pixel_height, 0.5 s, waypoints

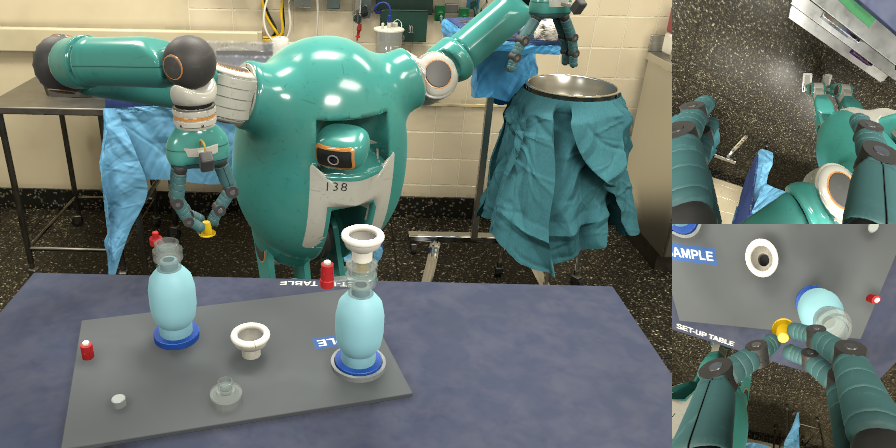R -192 435 909, 2 100 0, -92 2 -39, 3, tips 0 -12 145, 12 11 147, -12 6 145. L 418 286 1346, 0 100 0, -90 -1 -43, 126, tips 0 75 145, 12 -74 147, -12 -74 147. Base. Camera 647, 1 44 90, 100 -1 0

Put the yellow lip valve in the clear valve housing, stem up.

R161217219499512501497t500504498i500494498m500500500 L541061360500500499500 B500500500
